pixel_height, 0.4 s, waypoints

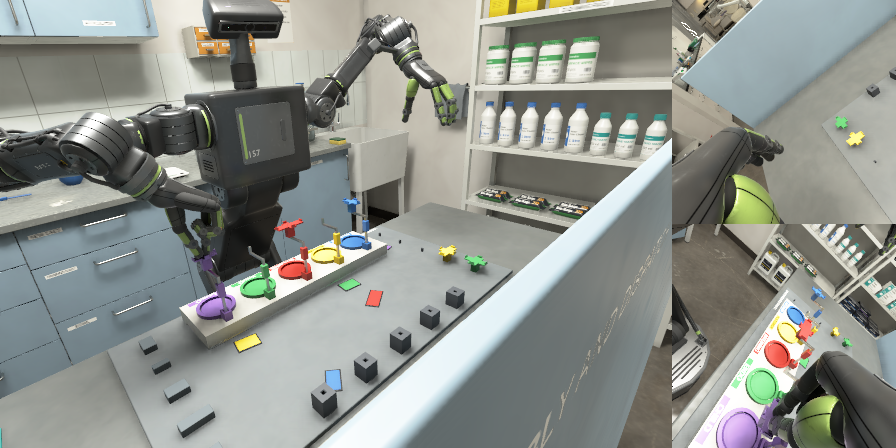R -246 266 556, 2 100 -3, 74 0 67, 0, tips 16 40 125, 16 53 126, 7 44 74, -10 40 66, -21 39 59. L 210 123 920, 0 100 0, -67 0 75, 96, tips 15 12 123, 21 -106 124, 4 -106 125, -13 -107 122, -28 -104 102. Base. Camera 423, -2 39 92, 100 6 0

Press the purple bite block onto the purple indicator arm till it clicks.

R203255144500500500501t503528486i506469485m500500495r500500495l501500496 L424118301500500500500 B500500500
